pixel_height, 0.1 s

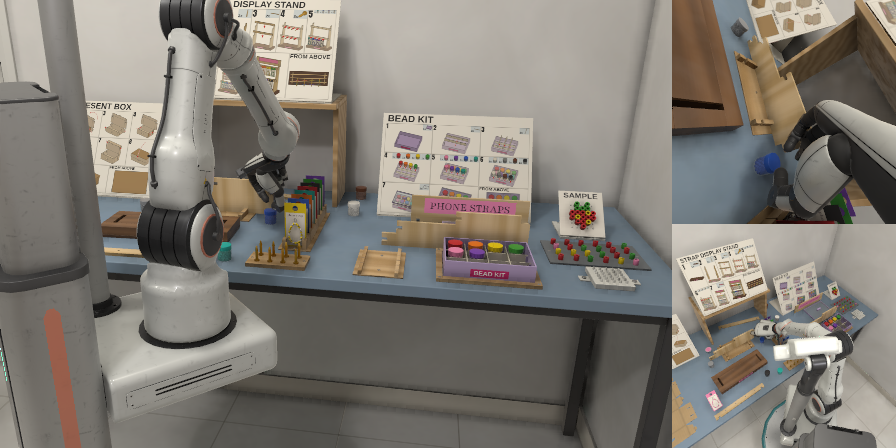R -164 494 1525, 21 93 30, -56 -14 82, 16, tips 24 40 155, 24 93 157, 9 62 105, -14 57 94, -30 55 85. Base. Camera 543, 0 34 94, 100 -1 0

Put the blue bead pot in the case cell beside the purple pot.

R272207042500500500504t500497500i499503500m500500500r500500500l500500500
